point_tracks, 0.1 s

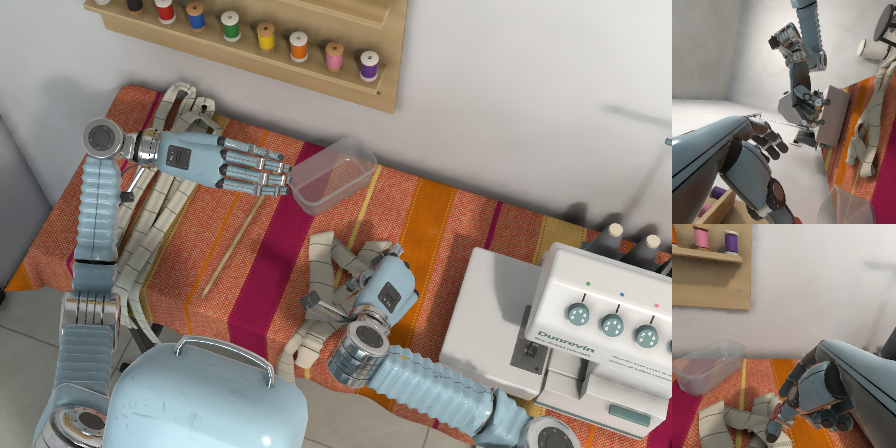R 49 80 1364, -41 11 90, 66 -65 38, 17, tips 17 59 128, 16 117 127, 6 70 81, -9 63 72, -20 61 63. L -137 -79 1403, 62 0 79, -76 -24 60, 108, tips 16 -23 126, 25 -155 127, 7 -155 127, -11 -156 122, -28 -156 103. Camera 1330, 1 -49 -87
0: (401.2, 267.9, 1.256)
1: (358.0, 280.1, 1.357)
2: (372.8, 264.6, 1.372)
3: (0.017, 0.059, 0.128)
4: (0.016, 0.117, 0.127)
5: (0.006, 0.070, 0.081)
6: (-0.009, 0.063, 0.072)
7: (-0.020, 0.061, 0.063)
10: (198.9, 171.6, 1.309)
11: (226.3, 167.6, 1.442)
12: (280.4, 183.7, 1.365)
13: (0.016, -0.023, 0.126)
14: (0.025, -0.155, 0.127)
15: (0.007, -0.155, 0.127)
16: (-0.011, -0.156, 0.122)
17: (-0.028, -0.156, 0.103)

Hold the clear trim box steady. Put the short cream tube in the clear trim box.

0: (401.3, 267.8, 1.256)
1: (358.4, 279.8, 1.358)
2: (372.4, 265.0, 1.371)
3: (0.016, 0.060, 0.128)
5: (0.007, 0.069, 0.081)
10: (208.8, 174.1, 1.317)
11: (235.5, 162.7, 1.447)
12: (287.9, 190.1, 1.376)
